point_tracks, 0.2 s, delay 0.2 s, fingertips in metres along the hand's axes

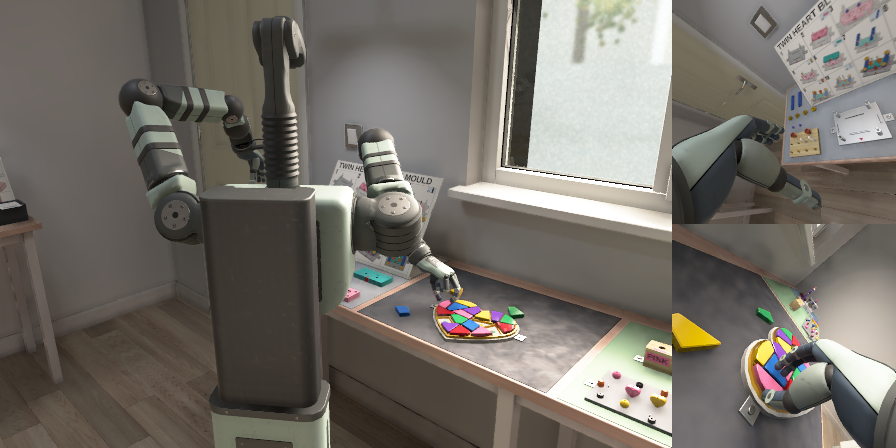R 290 193 1411, 17 97 16, 75 -2 -66, 29, tips 13 19 105, 20 60 105, 6 60 105, -8 34 55. L -227 -118 1531, 2 95 31, -16 30 -94, 81, tips 13 10 103, 18 -89 104, 3 -89 105, -11 -90 102. Base. Camera 661, -2 -95 -31
0: (438.5, 252.6, 1.391)
1: (436.9, 295.7, 1.427)
2: (453.2, 296.9, 1.395)
3 thumb: (0.013, 0.019, 0.105)
4 index: (0.020, 0.060, 0.105)
5 middle: (0.006, 0.060, 0.105)
6 ring: (-0.008, 0.034, 0.055)
10: (253.0, 140.0, 1.495)
11: (250.5, 186.0, 1.484)
12: (260.9, 177.9, 1.579)
13 thumb: (0.013, 0.010, 0.103)
14 index: (0.018, -0.089, 0.104)
15 middle: (0.003, -0.089, 0.105)
16 ring: (-0.011, -0.090, 0.102)
base: (0.000, 0.000, 0.000)

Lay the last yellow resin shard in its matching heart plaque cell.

0: (438.4, 250.5, 1.389)
1: (436.7, 293.8, 1.424)
2: (453.2, 295.0, 1.392)
3 thumb: (0.013, 0.018, 0.105)
10: (253.0, 140.0, 1.495)
11: (250.5, 186.1, 1.484)
12: (260.9, 177.9, 1.579)
